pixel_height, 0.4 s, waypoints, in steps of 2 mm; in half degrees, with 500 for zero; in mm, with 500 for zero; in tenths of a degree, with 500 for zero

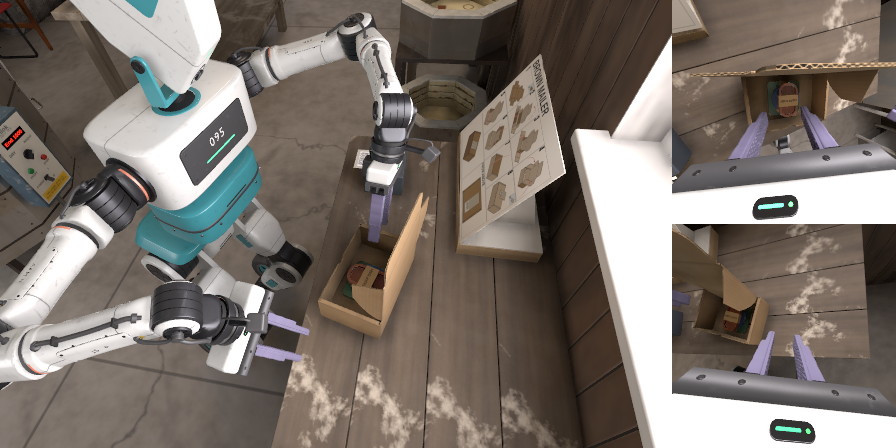R -122 693 277, 46 87 15, -30 32 -90, 35. L 41 704 538, -12 94 -31, -31 -33 -89, 61. Base. Camera 1634, -6 79 62, 100 7 0

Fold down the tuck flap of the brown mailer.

R295342470500500500500 L392194486457481526488 B500500500
